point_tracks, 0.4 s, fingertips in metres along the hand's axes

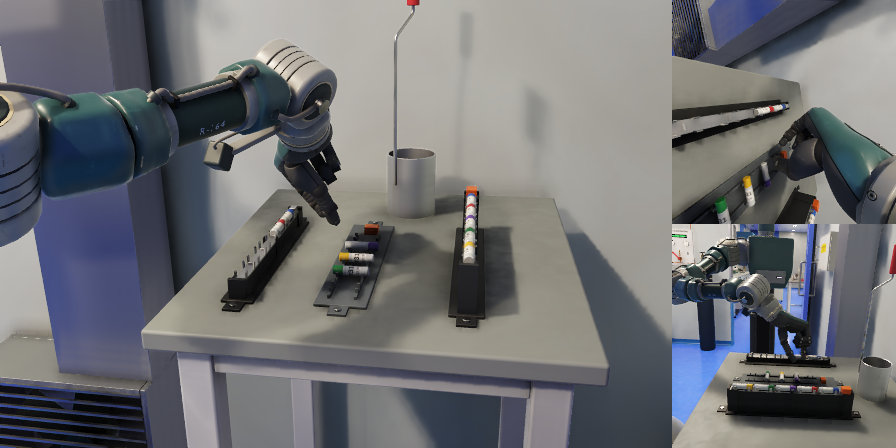R -13 -16 883, 45 76 47, -41 -29 86, 8, tips 15 30 124, 15 63 126, 6 43 74, -10 40 66, -22 39 60. Base. Camera 1214, -3 -94 -33
0: (279.0, 133.2, 0.827)
1: (329.1, 213.7, 0.871)
2: (320.2, 207.6, 0.895)
3 thumb: (0.015, 0.030, 0.124)
4 index: (0.015, 0.063, 0.126)
5 middle: (0.006, 0.043, 0.074)
6 ring: (-0.010, 0.040, 0.066)
7 little: (-0.022, 0.039, 0.060)
base: (0.000, 0.000, 0.000)

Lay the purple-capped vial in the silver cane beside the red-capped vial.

0: (294.5, 134.6, 0.837)
1: (343.8, 218.3, 0.865)
2: (340.7, 211.3, 0.892)
6 ring: (-0.010, 0.041, 0.065)
7 little: (-0.021, 0.039, 0.059)
